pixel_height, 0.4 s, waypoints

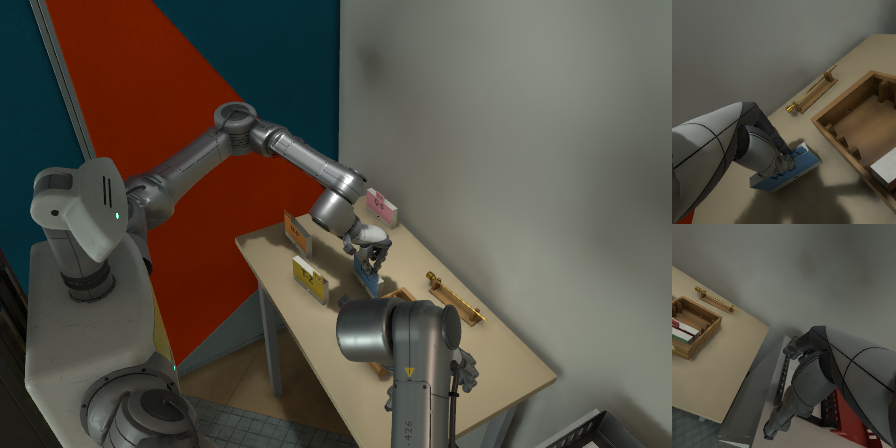R 142 705 469, 0 100 0, 92 0 39, 104, tips 9 -10 133, 25 112 135, 7 113 135, -11 113 131. L 98 897 930, 0 100 0, -90 0 -44, 0, tips 17 -41 135, 18 -57 136, 7 -47 80, -11 -44 72. Base. Camera 995, 0 63 78, 100 -1 0

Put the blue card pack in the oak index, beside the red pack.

R423385289500500500500 L372267101500499499500t504466483i506533482m500500494r500500495 B500500500
